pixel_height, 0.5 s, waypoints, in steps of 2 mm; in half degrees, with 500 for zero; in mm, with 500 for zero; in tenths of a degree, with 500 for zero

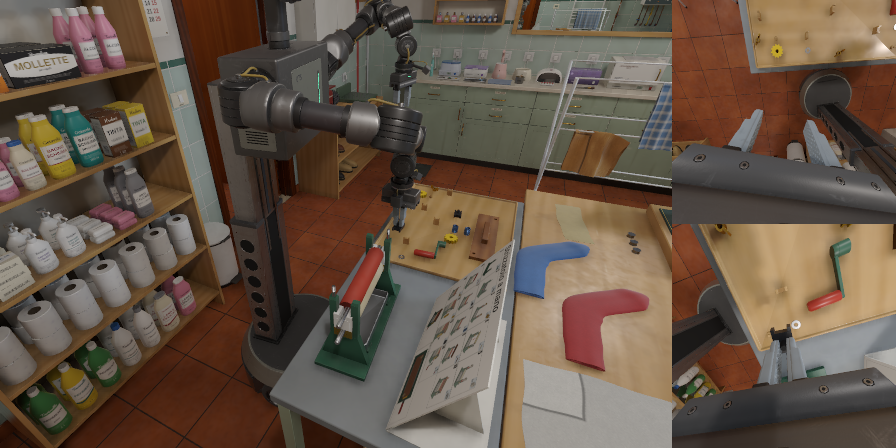R 188 640 974, 1 100 1, 86 0 -51, 9. L 243 384 1405, 0 100 0, -68 0 -73, 58. Base. Camera 1614, -1 55 83, 100 3 0

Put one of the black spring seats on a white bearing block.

R420219542500570501491 L400104615 B500500500
